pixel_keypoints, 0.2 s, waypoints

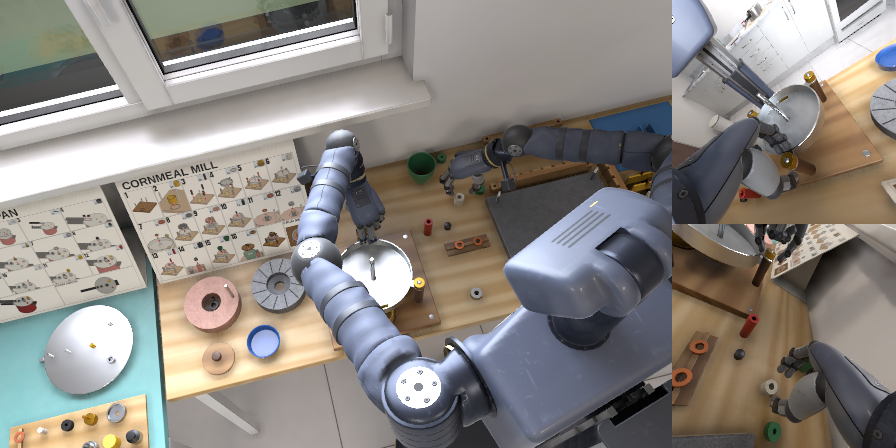R 320 -87 1440, 9 47 88, -99 -7 14, 35, tips 15 22 124, 24 72 125, 6 72 125, -10 40 66, -21 39 60. L 59 14 1340, 10 48 87, -39 -79 47, 34, tips 15 -22 124, 24 -71 125, 6 -71 125, -10 -40 65, -22 -40 58. Base. Camera 1307, -9 -47 -88

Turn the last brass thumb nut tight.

R629408500637449500611447500t500500500i500500500m500500500r500500500l500500500 L521469500519496499529519501t500500500i500500500m499500500r500500500l500500501 B500500500
